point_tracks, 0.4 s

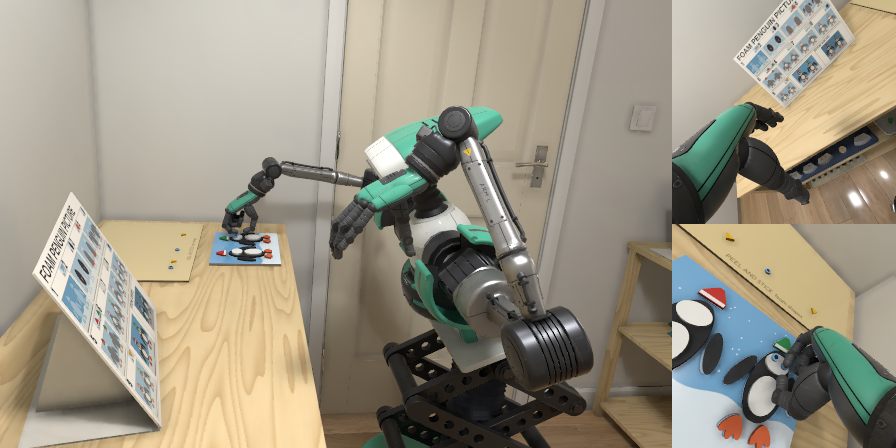R -285 32 1673, 2 95 31, -99 7 -12, 4, tips 18 33 107, 18 61 107, 7 43 74, -10 41 66, -22 39 60. L 59 38 873, -8 95 29, 99 4 15, 96, tips 15 12 123, 21 -106 124, 4 -106 125, -13 -107 122, -28 -104 102. Base. Camera 561, 7 -95 -29
0: (236.7, 195.1, 1.635)
1: (243.9, 233.5, 1.674)
2: (235.8, 234.0, 1.671)
3: (0.018, 0.033, 0.107)
4: (0.018, 0.061, 0.107)
5: (0.007, 0.043, 0.074)
6: (-0.010, 0.041, 0.066)
7: (-0.022, 0.039, 0.060)
10: (380.7, 172.3, 0.837)
11: (408.8, 248.5, 0.881)
12: (336.2, 246.3, 0.864)
13: (0.015, 0.012, 0.123)
14: (0.021, -0.106, 0.124)
15: (0.004, -0.106, 0.125)
16: (-0.013, -0.107, 0.122)
17: (-0.028, -0.104, 0.102)
base: (0.000, 0.000, 0.000)

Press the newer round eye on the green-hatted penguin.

0: (237.0, 196.9, 1.637)
1: (244.2, 235.2, 1.676)
2: (236.2, 235.8, 1.673)
3: (0.018, 0.033, 0.106)
4: (0.018, 0.061, 0.108)
5: (0.006, 0.043, 0.074)
7: (-0.022, 0.039, 0.059)
10: (380.8, 172.2, 0.837)
11: (408.9, 248.5, 0.881)
12: (336.3, 246.3, 0.864)
